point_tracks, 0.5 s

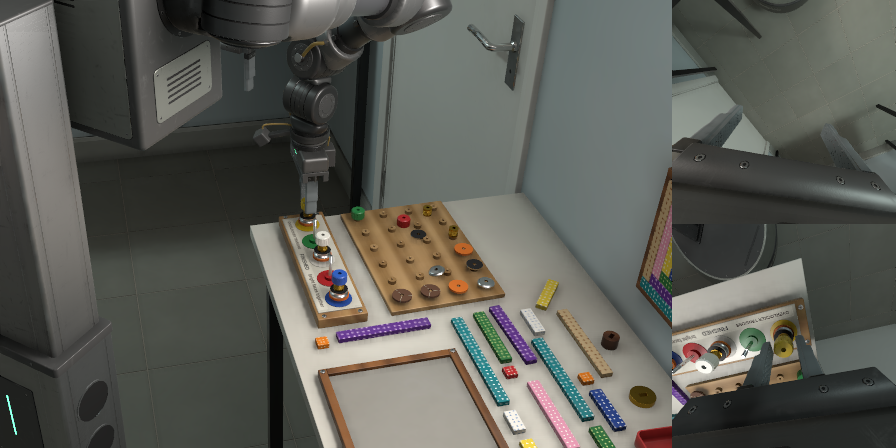R -51 -43 1705, -3 83 56, -23 -56 80, 33. L -231 -302 1904, -4 82 57, -88 -30 37, 110. Camera 1010, 3 -82 -57
0: (308.4, 142.9, 1.637)
1: (310.2, 207.5, 1.684)
2: (304.2, 192.3, 1.726)
10: (221.1, 21.3, 1.836)
11: (197.1, 69.0, 1.928)
12: (249.7, 83.9, 1.880)

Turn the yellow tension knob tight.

0: (308.4, 142.9, 1.638)
1: (308.1, 202.7, 1.697)
2: (306.3, 196.9, 1.713)
10: (221.0, 21.3, 1.836)
11: (197.1, 69.1, 1.928)
12: (249.7, 83.9, 1.880)
